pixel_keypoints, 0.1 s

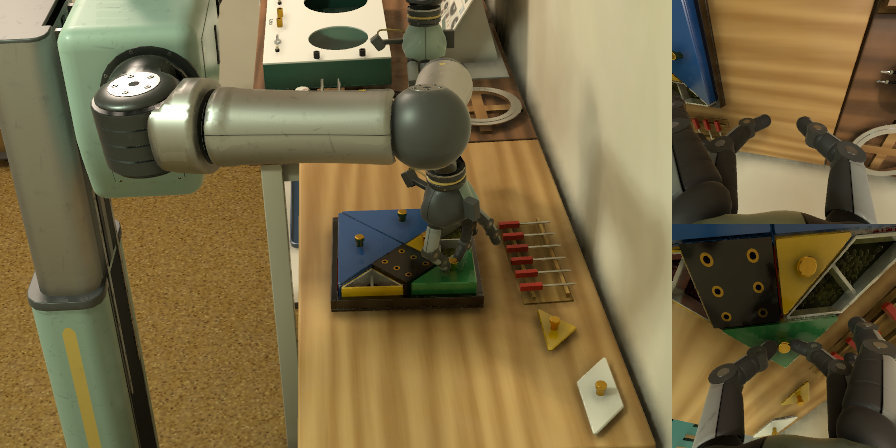R 183 53 1666, 12 80 59, 71 -49 51, 14, tips 0 -17 144, 23 78 145, 0 15 146, -23 81 144. L 162 -224 1934, 4 91 41, 1 -41 91, 29, tips 0 24 145, 23 -103 129, 0 -23 146, -23 -97 134. Camera 1036, -4 -83 -55

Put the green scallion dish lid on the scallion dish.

R615440490608546487630520493t500489500i500515492m500512500r500513492 L586221500586310501588324499t500500500i500501501m500500500r500496496
